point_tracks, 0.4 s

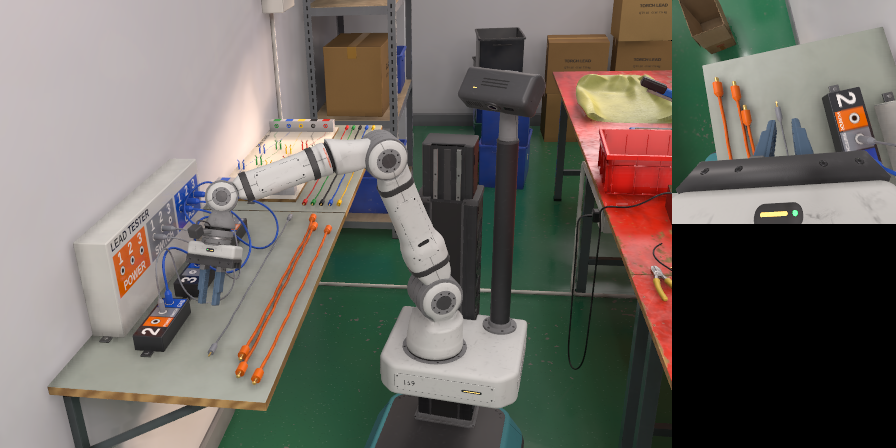R -275 163 1600, -12 99 -2, -95 -11 29, 21. Base. Camera 897, -5 -91 -41
0: (215.0, 243.1, 1.602)
1: (216.8, 299.3, 1.594)
2: (199.6, 296.6, 1.606)
base: (0.000, 0.000, 0.000)

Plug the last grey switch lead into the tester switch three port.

0: (214.3, 261.2, 1.613)
1: (221.6, 316.6, 1.608)
2: (203.6, 315.6, 1.616)
